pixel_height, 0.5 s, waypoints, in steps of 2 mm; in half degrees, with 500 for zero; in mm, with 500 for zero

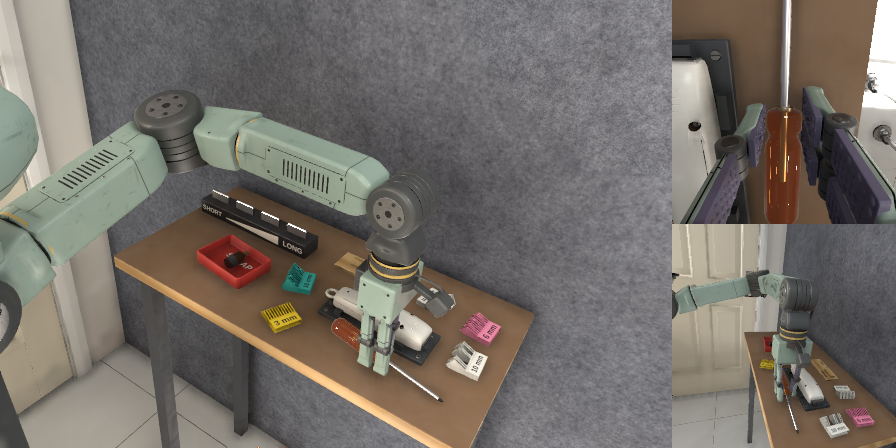R 117 576 560, 3 100 -2, -55 0 -83, 26. Camera 1406, 5 55 84, 100 -9 0

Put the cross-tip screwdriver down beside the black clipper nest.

R378353412508500510490
